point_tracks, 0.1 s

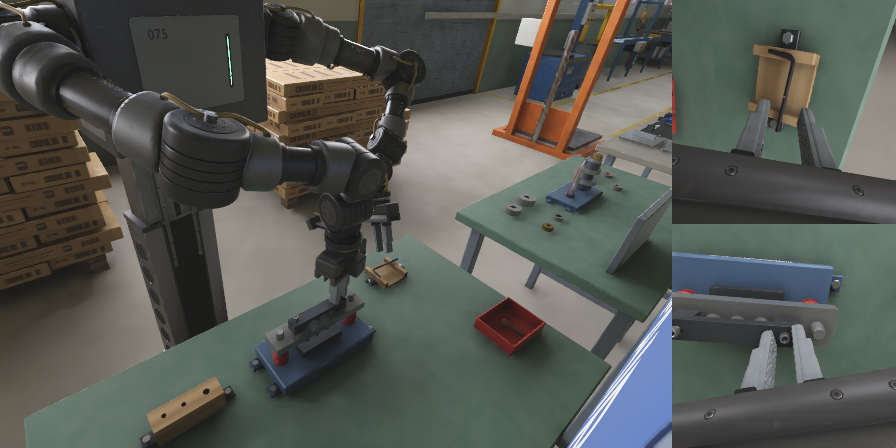R 5 143 760, -6 83 55, 56 -43 71, 18. L 131 65 1013, 12 99 8, -52 -1 85, 30. Base. Camera 670, 6 -83 -55
0: (341.4, 246.4, 0.693)
1: (332.1, 298.3, 0.746)
2: (342.3, 287.8, 0.773)
10: (377.9, 203.2, 1.003)
11: (377.3, 246.2, 1.035)
12: (388.7, 247.3, 0.992)
base: (0.000, 0.000, 0.000)

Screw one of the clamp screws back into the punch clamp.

0: (341.6, 243.8, 0.689)
1: (336.6, 297.4, 0.740)
2: (338.3, 284.4, 0.772)
10: (378.0, 203.3, 1.003)
11: (377.4, 246.3, 1.034)
12: (388.8, 247.4, 0.992)
